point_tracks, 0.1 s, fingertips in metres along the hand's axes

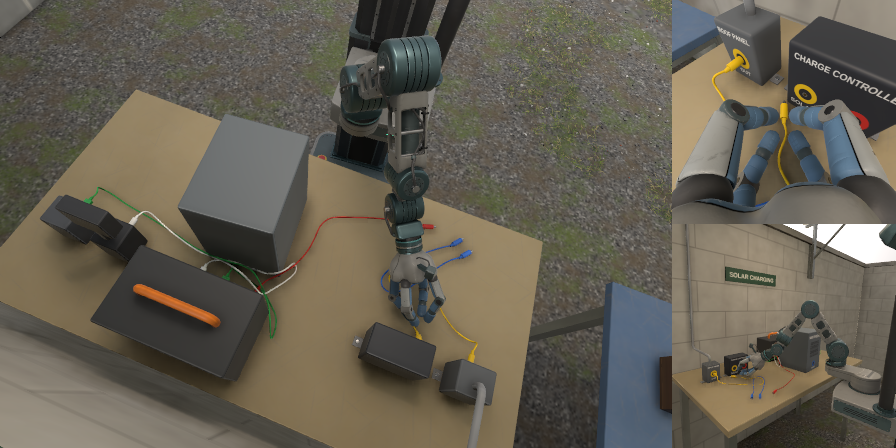R 193 213 876, 16 97 20, -83 3 55, 25, tips 0 -22 157, 22 0 158, 0 21 157, -21 0 157. Base. Camera 922, 9 -42 -90
0: (410.9, 265.5, 0.852)
1: (426.2, 314.6, 0.864)
2: (408.1, 312.6, 0.888)
3 thumb: (0.000, -0.022, 0.157)
4 index: (0.022, 0.000, 0.158)
5 middle: (0.000, 0.021, 0.157)
6 ring: (-0.021, 0.000, 0.157)
base: (0.000, 0.000, 0.000)

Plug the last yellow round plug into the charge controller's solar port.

0: (413.0, 274.0, 0.855)
1: (427.7, 323.0, 0.867)
2: (409.5, 320.5, 0.892)
3 thumb: (0.000, -0.021, 0.157)
5 middle: (0.000, 0.022, 0.157)
6 ring: (-0.022, 0.000, 0.157)
